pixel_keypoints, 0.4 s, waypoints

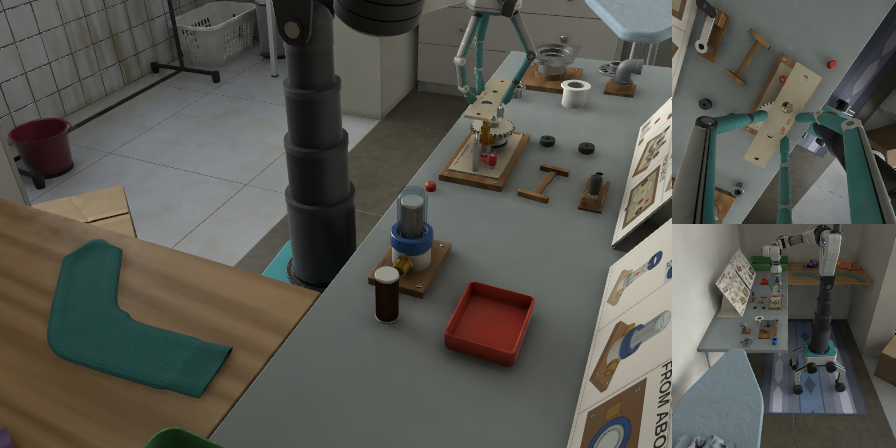R 257 -223 1080, 5 83 56, -89 -22 40, 44, tips 0 -35 199, 22 13 198, -20 14 199. Base. Camera 1377, -5 -83 -56

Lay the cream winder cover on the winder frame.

R653223512661327514634321509t500512498i498492498m502491498
